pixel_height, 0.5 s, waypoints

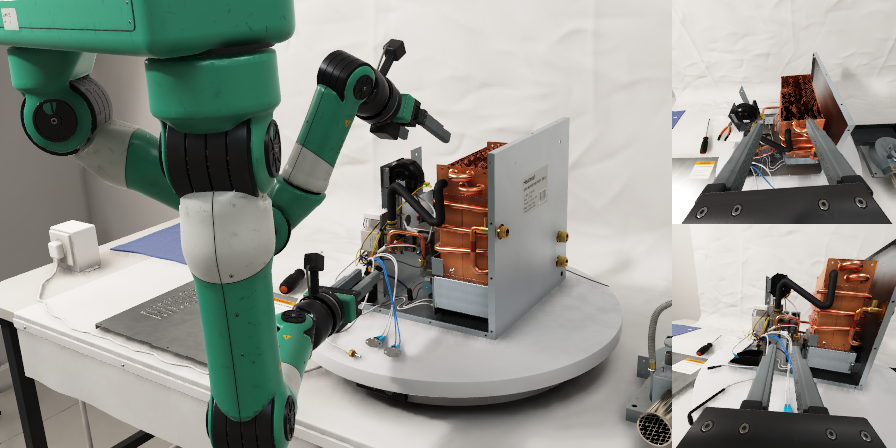R 17 485 1228, 46 0 89, 89 0 -46, 21. L 123 257 1254, 49 49 72, 83 1 -56, 65. Base. Camera 689, -2 30 95, 100 6 0

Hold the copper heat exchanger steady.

R419285185500521500500 L450166374490508506500
